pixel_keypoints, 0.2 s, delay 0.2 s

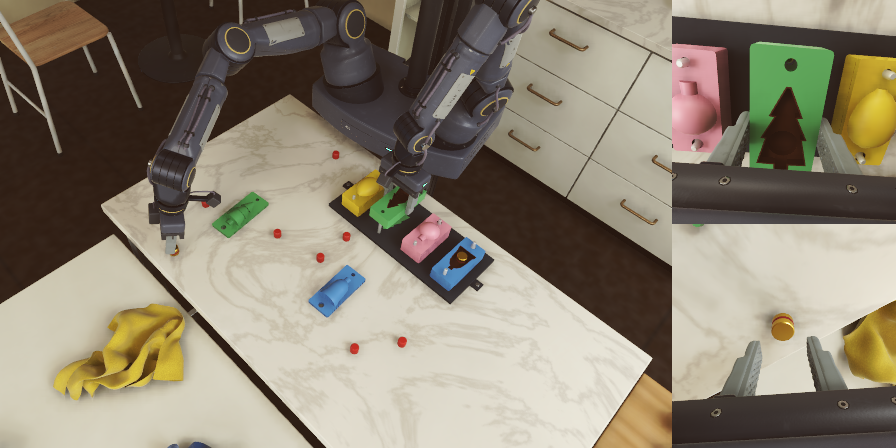R -376 36 1265, -25 63 73, 26 78 -57, 42. L 149 -55 1331, -5 60 80, -70 -59 40, 58. Base. Camera 1956, 5 -61 -79

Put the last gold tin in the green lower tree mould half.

R338481516334525505336537524 L567427521549465518570489521 B500500500
